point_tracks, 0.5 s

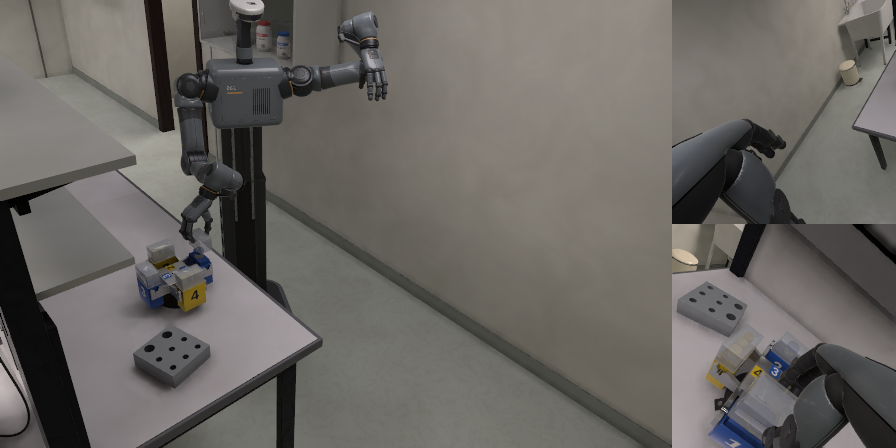R -467 39 1832, -5 85 53, -72 33 -61, 41, tips 17 16 123, 26 73 125, 6 73 125, -14 43 56. L 107 -453 1841, -6 85 53, -32 -52 79, 96, tips 17 13 122, 29 -106 123, 6 -107 125, -18 -107 121. Base. Camera 1238, 6 -85 -53
0: (194.2, 203.7, 1.769)
1: (205.0, 231.3, 1.851)
2: (189.3, 237.6, 1.814)
3: (0.017, 0.016, 0.123)
4: (0.026, 0.073, 0.125)
5: (0.006, 0.073, 0.125)
6: (-0.014, 0.043, 0.056)
10: (370.0, 54.1, 1.777)
11: (360.5, 84.4, 1.887)
12: (372.9, 95.5, 1.795)
13: (0.017, 0.013, 0.122)
14: (0.029, -0.106, 0.123)
15: (0.006, -0.107, 0.125)
16: (-0.018, -0.107, 0.121)
base: (0.000, 0.000, 0.000)

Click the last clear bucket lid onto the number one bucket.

0: (192.1, 209.7, 1.781)
1: (200.9, 237.7, 1.857)
2: (189.3, 242.4, 1.830)
3: (0.019, 0.034, 0.120)
4: (0.025, 0.065, 0.123)
5: (0.006, 0.062, 0.122)
6: (-0.013, 0.042, 0.057)
10: (369.6, 54.0, 1.777)
11: (360.2, 84.3, 1.887)
12: (372.6, 95.3, 1.795)
